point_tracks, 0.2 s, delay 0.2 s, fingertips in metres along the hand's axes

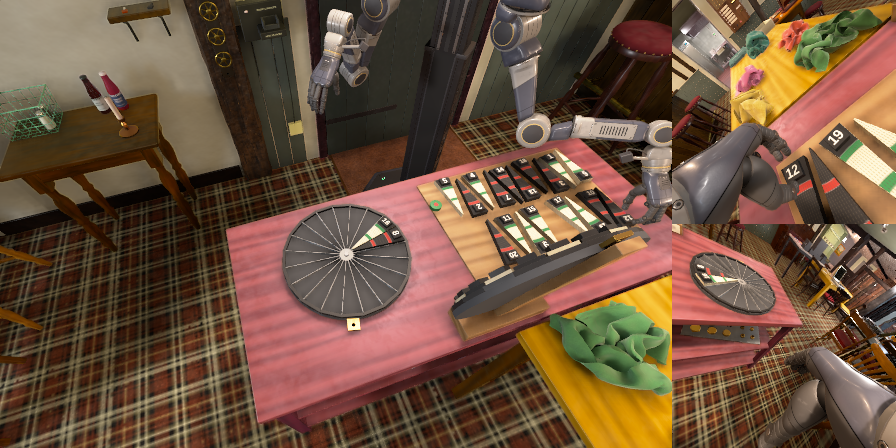R -25 -428 1163, 3 58 82, -50 72 -49, 96, tips 15 -12 123, 21 106 124, 4 106 125, -13 107 122, -28 104 102. L 892 -32 1005, 2 58 82, -22 -79 57, 37, tips 15 -21 124, 24 -73 125, 6 -73 125, -10 -40 66, -21 -39 60. Base. Camera 887, -3 -58 -82
0: (326.1, 67.1, 1.065)
1: (336.1, 91.3, 1.191)
2: (319.1, 109.2, 1.134)
3 thumb: (0.015, -0.012, 0.123)
4 index: (0.021, 0.106, 0.124)
5 middle: (0.004, 0.106, 0.125)
6 ring: (-0.013, 0.107, 0.122)
7 little: (-0.028, 0.104, 0.102)
10: (662.8, 185.6, 0.907)
11: (625.0, 205.1, 1.021)
12: (638.6, 219.7, 0.989)
13 thumb: (0.015, -0.021, 0.124)
14 index: (0.024, -0.073, 0.125)
15 middle: (0.006, -0.073, 0.125)
16 ring: (-0.010, -0.040, 0.066)
17 little: (-0.021, -0.039, 0.060)
base: (0.000, 0.000, 0.000)

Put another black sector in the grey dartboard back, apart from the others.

0: (326.1, 67.0, 1.065)
1: (336.2, 91.4, 1.191)
2: (319.1, 109.2, 1.134)
10: (657.8, 189.7, 0.920)
11: (621.3, 208.5, 1.034)
12: (634.6, 222.9, 1.002)
13 thumb: (0.015, -0.022, 0.124)
17 little: (-0.022, -0.039, 0.059)
